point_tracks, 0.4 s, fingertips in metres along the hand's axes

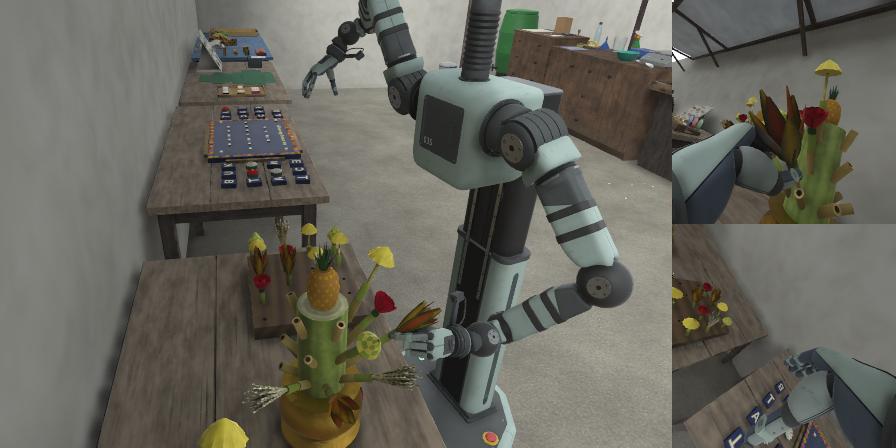R -46 -414 1511, -3 88 47, -90 18 -39, 81, tips 13 -10 103, 18 89 104, 3 90 105, -11 90 102. L 110 209 892, -99 -5 13, 13 3 99, 2, tips 12 -28 104, 13 -47 105, 6 -38 52, -8 -36 47. Base. Camera 1513, 3 -88 -47
0: (320.9, 53.1, 1.454)
1: (334.8, 91.5, 1.530)
2: (305.8, 94.0, 1.491)
3 thumb: (0.013, -0.010, 0.103)
4 index: (0.018, 0.089, 0.104)
5 middle: (0.003, 0.090, 0.105)
6 ring: (-0.011, 0.090, 0.102)
10: (458.8, 340.1, 0.876)
11: (393.4, 333.3, 0.903)
12: (393.3, 335.8, 0.881)
13 thumb: (0.012, -0.028, 0.104)
14 index: (0.013, -0.047, 0.105)
15 middle: (0.006, -0.038, 0.052)
16 ring: (-0.008, -0.036, 0.047)
base: (0.000, 0.000, 0.000)

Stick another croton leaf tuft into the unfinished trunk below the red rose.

0: (320.8, 53.2, 1.454)
1: (334.6, 91.6, 1.531)
2: (305.7, 94.0, 1.492)
10: (451.4, 343.2, 0.880)
11: (386.4, 337.6, 0.904)
12: (386.3, 339.8, 0.884)
13 thumb: (0.014, -0.037, 0.101)
14 index: (0.014, -0.039, 0.102)
